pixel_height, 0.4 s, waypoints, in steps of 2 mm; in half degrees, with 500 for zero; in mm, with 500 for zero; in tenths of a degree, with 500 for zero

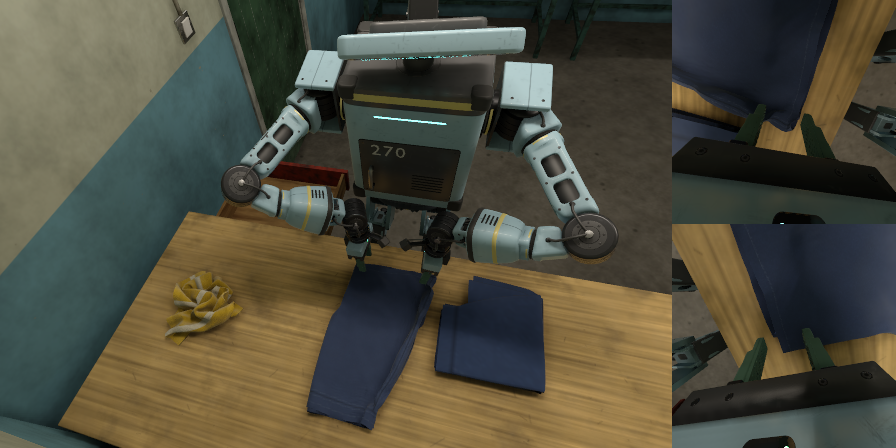R -9 1035 616, 11 99 -11, -33 -7 -94, 50. L 165 1020 556, -15 99 -4, 24 7 97, 50. Base. Camera 1893, -8 80 59, 100 10 0

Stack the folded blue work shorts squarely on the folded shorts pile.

R367262419496493502500 L423272420497504501500 B500500500
